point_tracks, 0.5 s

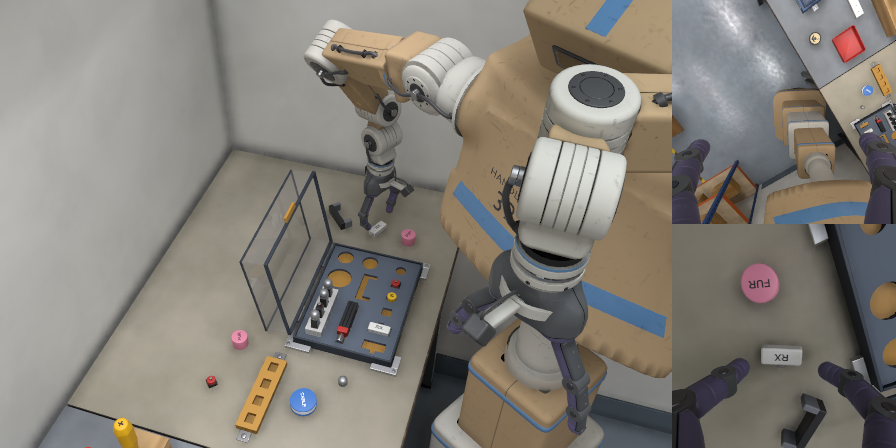R 100 -18 1731, 1 71 70, -68 52 -51, 60, tips 0 -38 146, 0 38 146. L 172 140 715, -1 71 71, -66 -53 53, 126, tips 0 75 146, 0 -74 147. Base. Camera 1275, -1 -70 -71
0: (379.3, 176.6, 1.647)
1: (388.8, 206.6, 1.752)
2: (366.6, 224.2, 1.711)
3: (0.000, -0.038, 0.146)
4: (0.000, 0.038, 0.146)
10: (538.0, 287.6, 0.630)
11: (457.0, 322.1, 0.754)
12: (576.0, 419.1, 0.676)
13: (0.000, 0.075, 0.146)
14: (0.000, -0.074, 0.147)
base: (0.000, 0.000, 0.000)

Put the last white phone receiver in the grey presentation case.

0: (379.6, 179.8, 1.657)
1: (389.3, 209.1, 1.763)
2: (367.0, 226.7, 1.722)
3: (0.000, -0.039, 0.146)
10: (537.8, 288.7, 0.630)
11: (456.8, 323.0, 0.753)
12: (575.9, 420.1, 0.676)
